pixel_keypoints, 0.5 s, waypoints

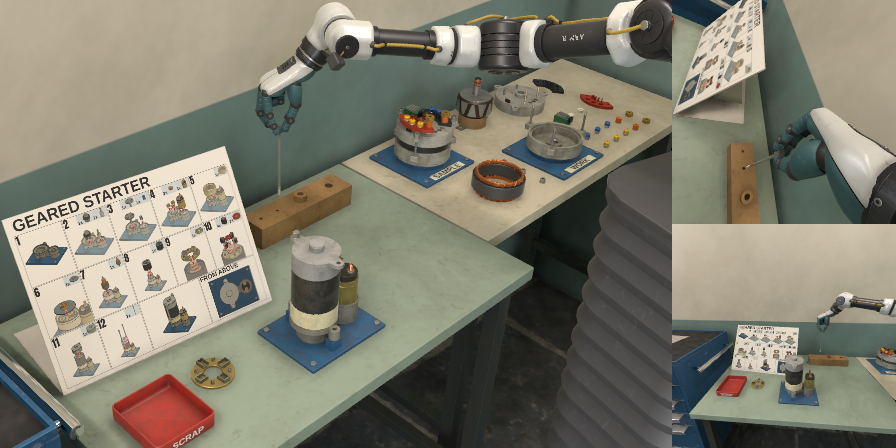R -109 -190 1822, -5 83 55, -98 7 -19, 3, tips 15 37 124, 24 54 126, 6 55 125, -10 41 59, -22 40 54. Base. Camera 1107, 5 -83 -56

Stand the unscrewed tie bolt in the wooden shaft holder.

R443273506446358505437359506t500504499i499496499m500497499r500500501l501500501 B500500500
